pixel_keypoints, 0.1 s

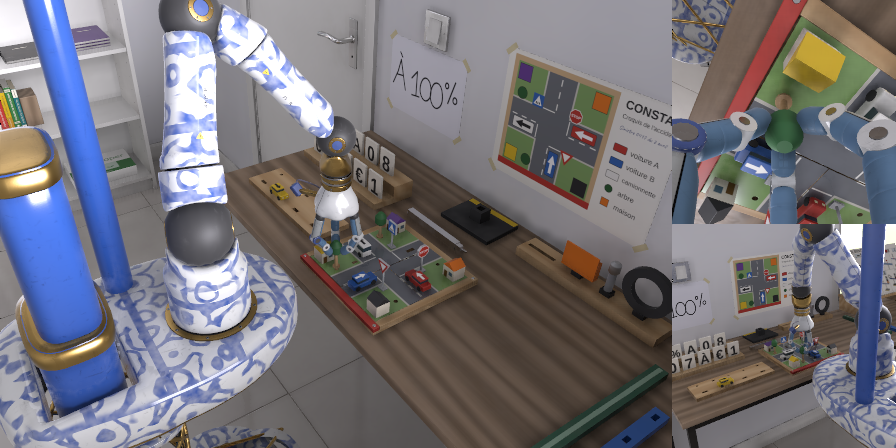R 1 46 1246, 0 82 57, 83 -32 46, 20, tips 0 -18 145, 16 9 146, -14 8 146. Base. Camera 827, 0 -82 -57

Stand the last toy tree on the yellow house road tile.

R499462502495537505504531500t500512495i485492492m515492492 B500500500
